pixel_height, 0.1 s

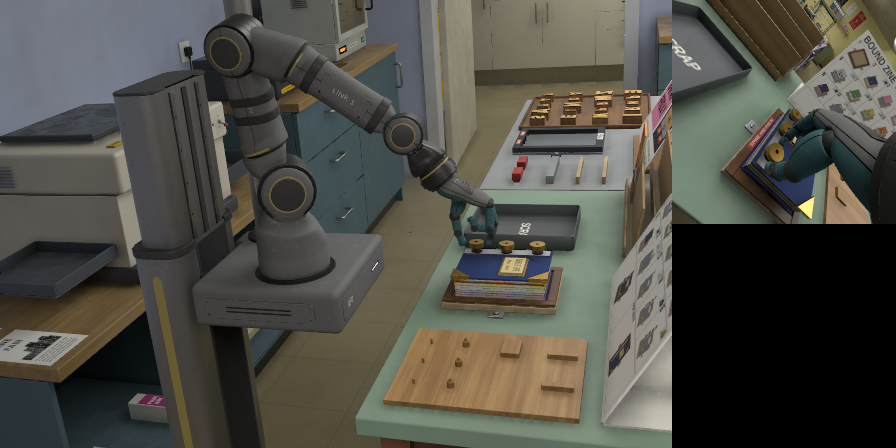R 182 512 1277, 0 100 0, 95 0 -30, 18, tips 12 18 105, 13 60 105, 6 36 62. Base. Camera 588, -3 34 94, 99 10 0

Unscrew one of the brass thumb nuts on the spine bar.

R475239074500553499501t500500499i500500500m500500500 B500500500
